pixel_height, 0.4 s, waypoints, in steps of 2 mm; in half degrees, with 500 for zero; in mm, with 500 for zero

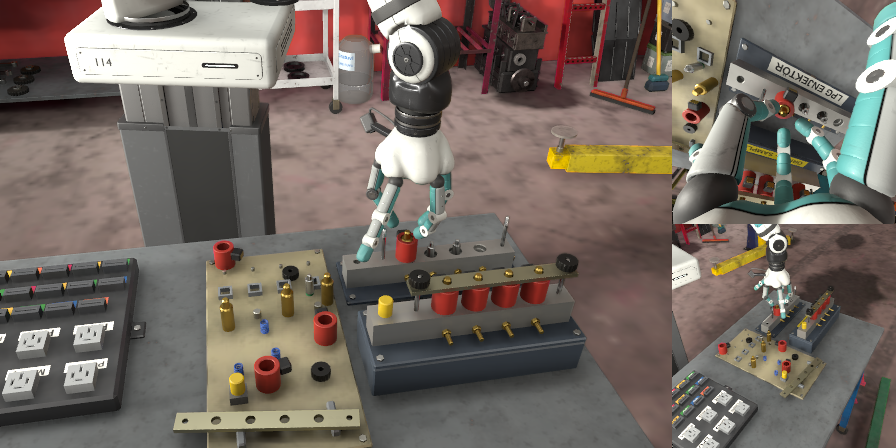R 108 510 725, 0 100 0, 95 0 -31, 29, tips 0 -22 147, 112 -36 130, 14 19 147, -13 18 147, -111 -36 131. Camera 1477, 0 58 82, 100 -1 0

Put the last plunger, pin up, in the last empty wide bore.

R388206499500541500490t500505499i500499500m497495499r503496499l498500499
